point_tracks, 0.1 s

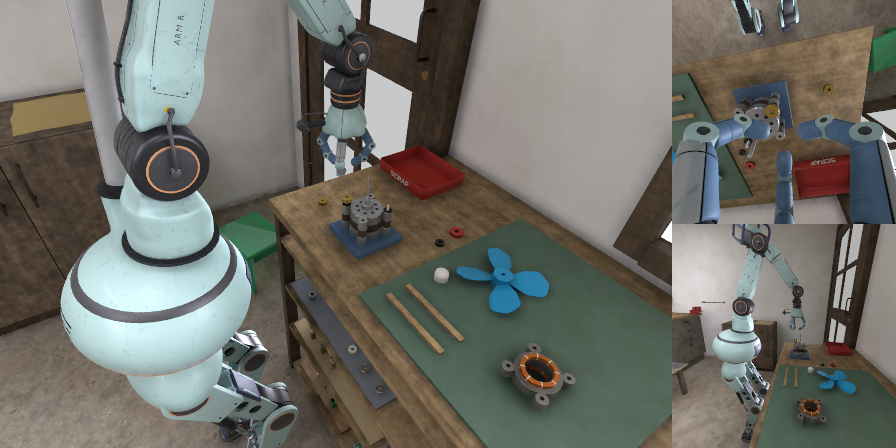R 17 -126 926, -1 77 64, 16 -63 76, 34, tips 0 -25 133, 21 12 133, -21 13 133. Base. Camera 666, 1 -77 -63
0: (344.0, 115.9, 0.849)
1: (341.0, 172.7, 0.905)
2: (344.5, 159.9, 0.946)
3: (0.000, -0.025, 0.133)
4: (0.021, 0.012, 0.133)
5: (-0.021, 0.013, 0.133)
base: (0.000, 0.000, 0.000)

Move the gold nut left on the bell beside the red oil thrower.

0: (347.5, 131.3, 0.855)
1: (344.5, 187.1, 0.910)
2: (347.4, 173.6, 0.952)
4: (0.022, 0.012, 0.133)
5: (-0.022, 0.013, 0.132)
